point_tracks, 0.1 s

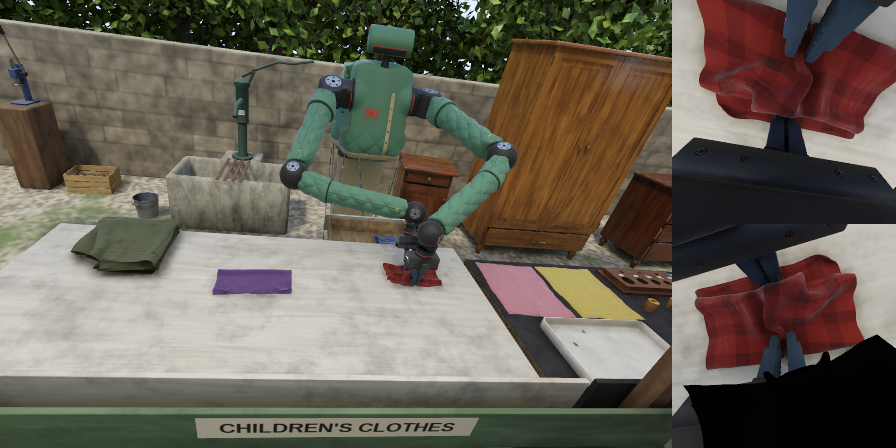R 281 164 1323, -8 99 12, -99 -7 -14, 10. L 289 209 1251, -13 85 51, 99 7 14, 3. Base. Camera 1565, 12 -87 -48
0: (411.1, 235.0, 1.308)
1: (411.4, 265.7, 1.325)
2: (403.9, 265.3, 1.321)
10: (422.6, 253.9, 1.190)
11: (417.0, 280.4, 1.252)
12: (411.1, 280.1, 1.249)
base: (0.000, 0.000, 0.000)

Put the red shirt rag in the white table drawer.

0: (411.4, 234.0, 1.305)
1: (411.0, 264.8, 1.322)
2: (404.7, 264.4, 1.318)
10: (422.9, 252.7, 1.187)
11: (416.8, 279.2, 1.250)
12: (411.6, 279.0, 1.248)
